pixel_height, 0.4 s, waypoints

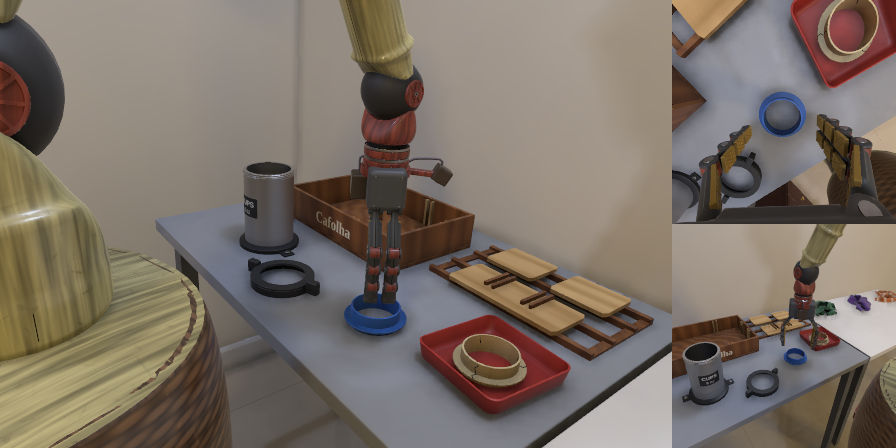R 77 366 696, 0 100 0, 2 0 -100, 102. Camera 448, 2 38 93, 100 -4 0

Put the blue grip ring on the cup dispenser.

R377294047500500500500
